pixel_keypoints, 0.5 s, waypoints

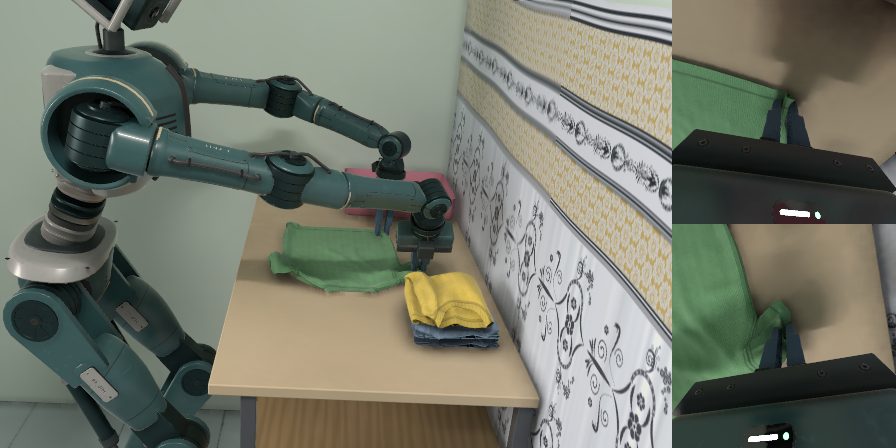R 176 88 1517, -3 66 75, 100 2 2, 8. L 110 15 1706, -12 93 36, 99 9 10, 9. Base. Camera 646, 6 -93 -37

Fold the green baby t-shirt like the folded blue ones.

R586508500574562500584563500 L550439501547511501538509501 B500500500
